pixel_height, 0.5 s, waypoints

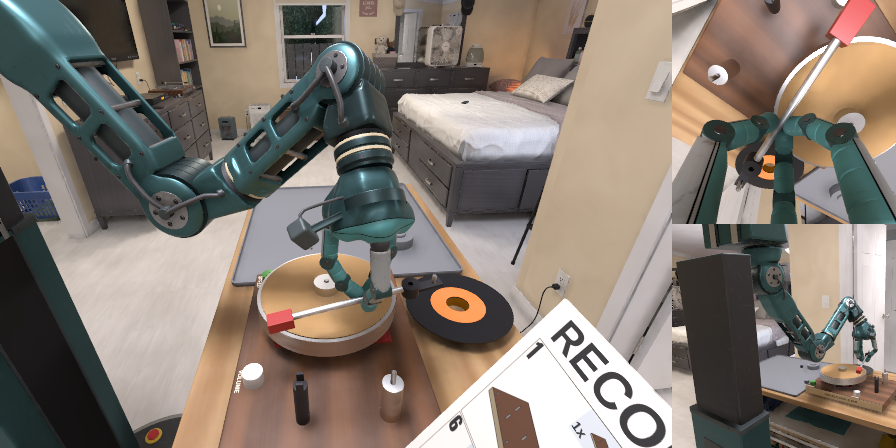R 32 275 339, 0 100 1, -27 -1 96, 4, tips 0 -15 152, 7 4 150, -6 4 151. Base. Camera 423, 0 47 88, 100 1 0

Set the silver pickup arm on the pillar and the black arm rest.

R339349139499523500496t500517491i498492498m506488494 B500500500
